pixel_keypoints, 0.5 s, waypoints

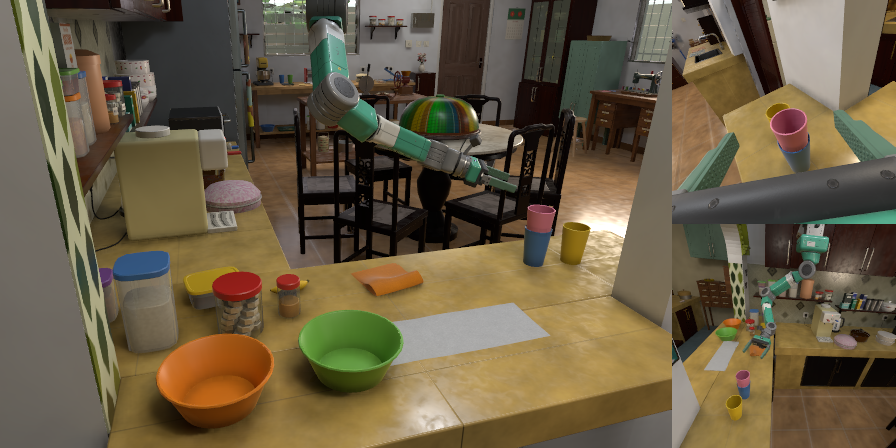R 482 -118 1371, 94 34 -4, -17 36 -92, 110. Base. Camera 1467, 0 -93 -37

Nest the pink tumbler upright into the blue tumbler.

R624410499661423500668442499 B500500500
